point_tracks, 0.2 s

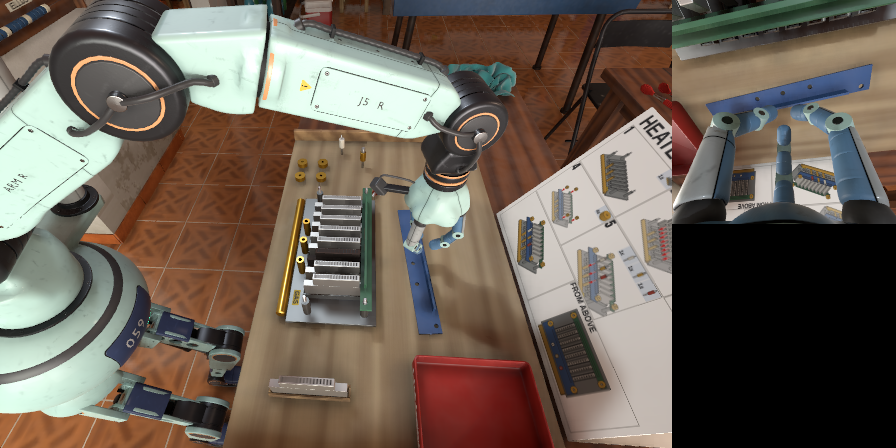R 154 30 585, 1 63 77, 69 -57 45, 19, tips 0 -17 146, 16 9 146, -15 9 147. Base. Camera 566, -3 -63 -77
0: (438.3, 191.7, 0.492)
1: (416.3, 246.7, 0.576)
2: (428.9, 233.4, 0.594)
3: (0.000, -0.017, 0.146)
4: (0.016, 0.009, 0.146)
5: (-0.015, 0.009, 0.147)
base: (0.000, 0.000, 0.000)

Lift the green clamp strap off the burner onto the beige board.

0: (413.3, 173.2, 0.475)
1: (391.8, 229.7, 0.563)
2: (411.7, 222.5, 0.572)
4: (0.015, 0.009, 0.147)
